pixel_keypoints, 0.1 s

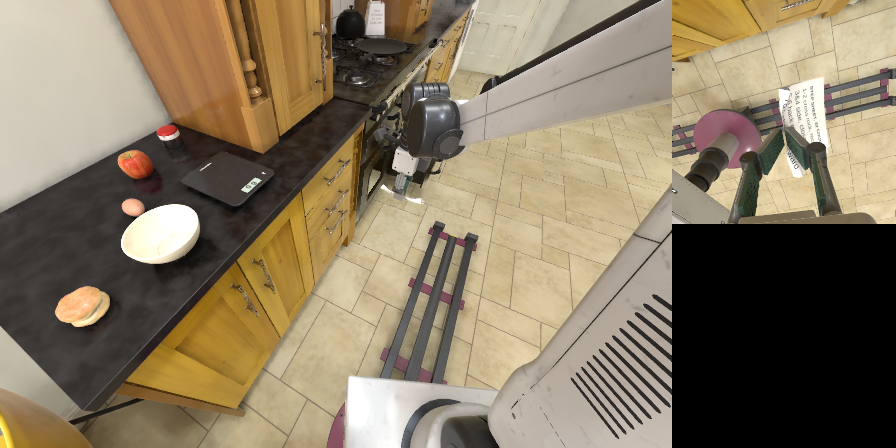R 176 -80 690, 0 64 77, 56 -63 53, 3. Base. Head 5 50. Camera 1385, 0 -64 -77

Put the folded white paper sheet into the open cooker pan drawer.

R572400499559460496565451502 B544481500
